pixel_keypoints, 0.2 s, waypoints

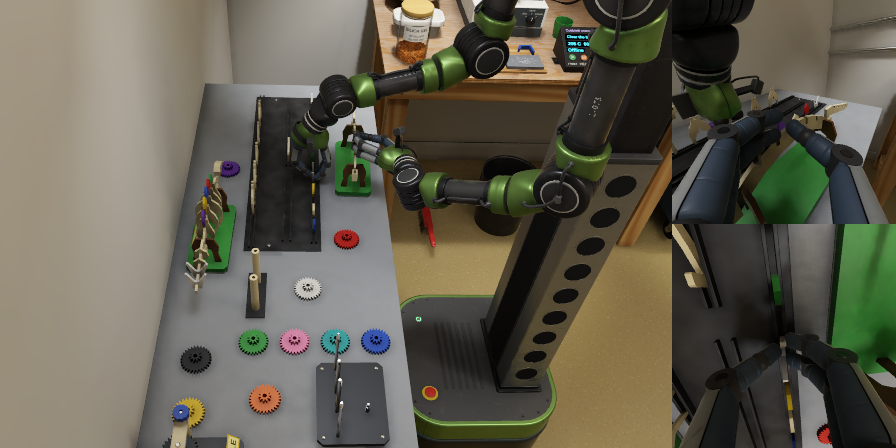R -58 -130 1591, 4 69 72, 100 -5 -1, 2, tips 0 -11 146, 12 9 147, -12 8 147. L 60 -209 1539, -70 -48 53, 70 -34 62, 3, tips 0 11 146, 12 -10 147, -12 -10 146. Base. Camera 1945, 5 -69 -72

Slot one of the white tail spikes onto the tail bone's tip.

R473363498473420498479420498t500513493i500490495m500489494 L560405501526373500521376503t500500500i500500500m500501500 B500500500
